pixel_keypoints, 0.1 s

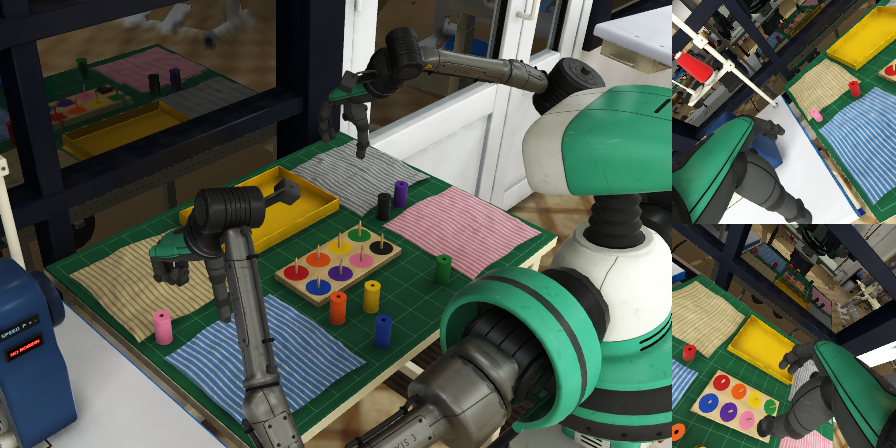R 15 -143 1353, -4 82 57, -68 -44 58, 65, tips 15 6 124, 24 85 126, 6 87 125, -10 40 66, -21 39 60. L -186 92 1045, -4 82 57, 68 44 -59, 96, tips 15 12 123, 23 -106 124, 6 -106 125, -10 -40 66, -21 -39 60. Base. Camera 1764, 4 -82 -57

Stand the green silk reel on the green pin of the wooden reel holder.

R529304513540409514509383511t500501500i500500499m500499500r500500500l500500500 L357491500t500500500i500500500m500500500r500500500l501500500 B500500500
